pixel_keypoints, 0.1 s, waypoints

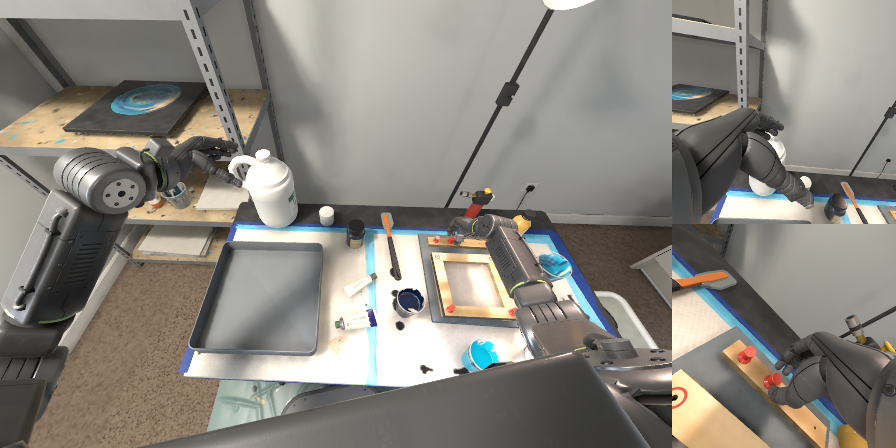R 397 45 845, 0 61 79, -5 -79 61, 22, tips 12 22 104, 20 56 105, 6 57 105, -8 34 55, -18 32 50. L -196 -116 484, 72 15 68, 29 82 -49, 81, tips 13 10 103, 18 -89 104, 3 -89 105, -11 -90 102, -24 -88 86. Base. Head -10 53. Camera 753, 0 -61 -79

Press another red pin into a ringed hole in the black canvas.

R630486506617524511614515500t500507500i500491500m500491500r500500500l500500499 L325375501401438500396383501 B500501500 E503501
